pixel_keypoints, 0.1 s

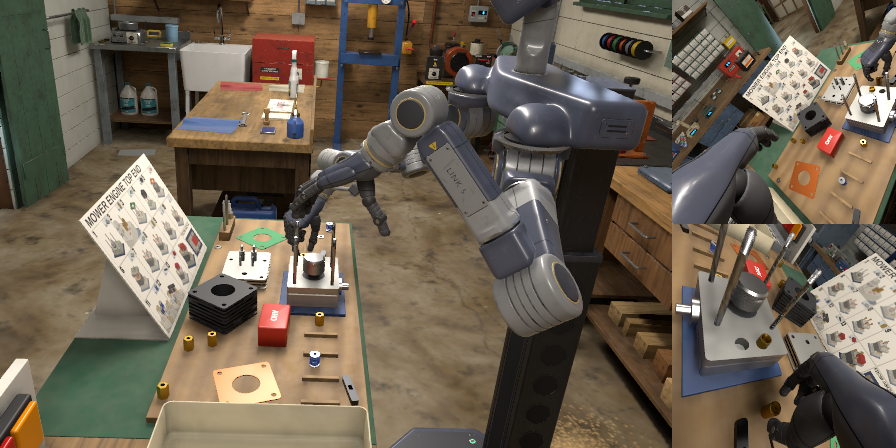R -82 65 1473, -5 91 41, -69 27 -67, 17, tips 15 24 124, 15 69 125, 6 44 74, -9 41 66, -21 39 59. L 12 -1 945, -6 91 40, 89 23 -40, 96, tips 15 26 115, 21 -120 116, 4 -121 117, -13 -121 113, -29 -117 92. Base. Camera 722, 6 -91 -41

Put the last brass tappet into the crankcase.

R468479504471540502463546505t500504500i500497500m500499500r500500500l501500500 L511393500t500500500i500500500m500500500r500500500l500500500
